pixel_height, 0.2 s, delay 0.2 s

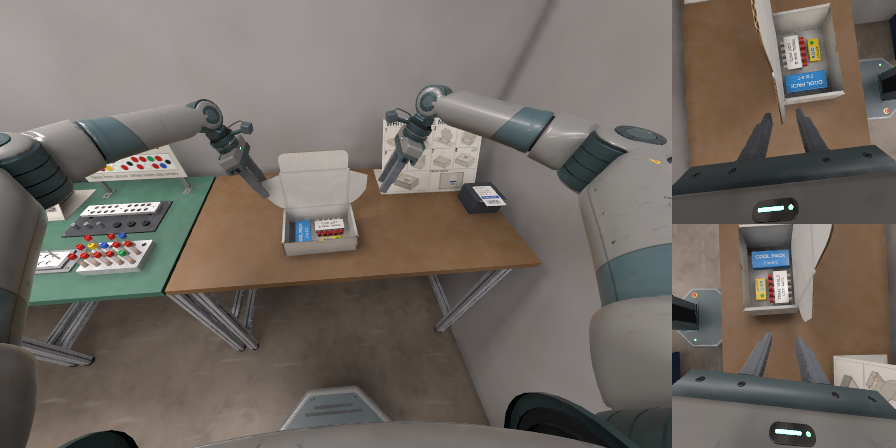R 153 447 584, -33 94 -1, 9 4 100, 44. L -236 474 589, 38 93 4, 12 0 -99, 44. Base. Head -4 47. Camera 647, 0 74 67, 100 0 0

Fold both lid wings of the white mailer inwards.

R368177188504477506500 L264188172500500500500 B500500500
